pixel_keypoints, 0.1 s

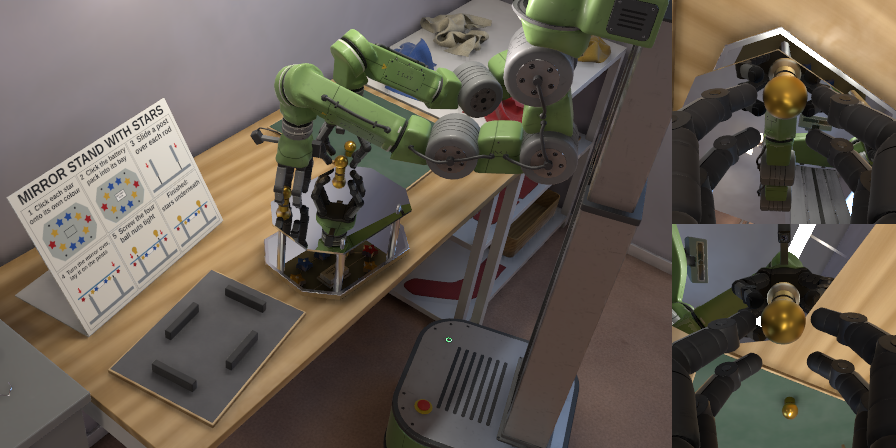R 14 -149 1785, -8 77 64, -98 -17 8, 38, tips 18 -27 146, 18 27 146, -18 26 146, -18 -26 146. L -88 -64 1668, -9 77 64, 21 -61 76, 38, tips 18 27 147, 18 -27 147, -18 -26 147, -18 26 146. Base. Camera 1172, 8 -77 -64

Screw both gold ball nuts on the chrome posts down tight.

R506327500512395505491400494t500500500i500500500m500500500r500499500 L459377505454435505460464504t500500500i500499500m500499500r500501501 B500500500
